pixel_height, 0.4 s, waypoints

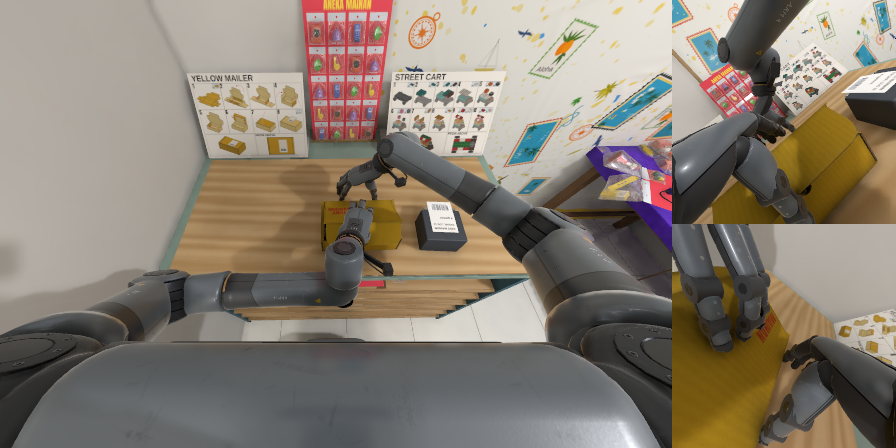R 72 582 470, 1 100 0, -100 1 7, 93, tips 16 -8 123, 29 102 125, 6 102 125, -18 102 121. L 76 544 325, 12 92 36, -19 38 -90, 96, tips 18 19 120, 29 -105 124, 6 -107 125, -18 -107 121. Base. Head 0 58. Camera 665, 0 85 53, 100 0 0

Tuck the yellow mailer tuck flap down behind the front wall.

R357196082499499500501t502499500i500501500m500500501r500500500 L360222116496500500471t499465507i499517504m500510501r501507500 B500500500
